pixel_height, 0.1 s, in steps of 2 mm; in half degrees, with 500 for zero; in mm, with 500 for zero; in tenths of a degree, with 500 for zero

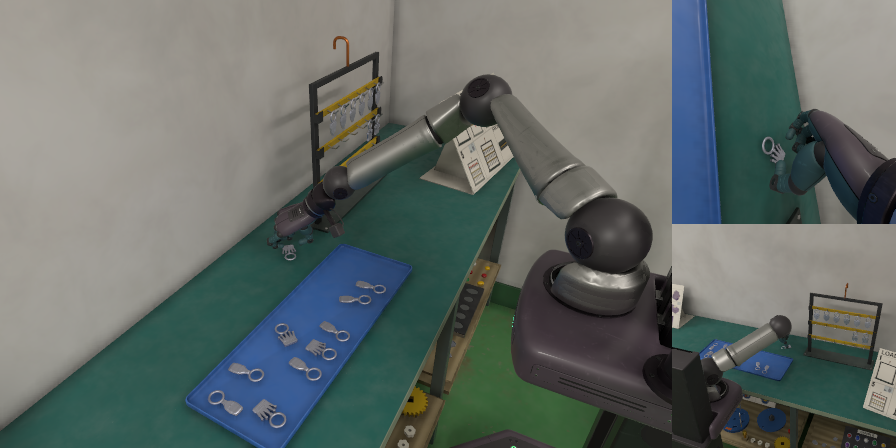R -123 687 980, -9 92 38, -97 1 -25, 22, tips 16 22 106, 17 73 107, 6 44 74, -10 40 66, -22 39 60. Base. Camera 1496, -1 54 84, 100 1 0

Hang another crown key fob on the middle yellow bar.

R290246404499499501499t500500501i500500500m500500500r500500499l500499499 B500500500
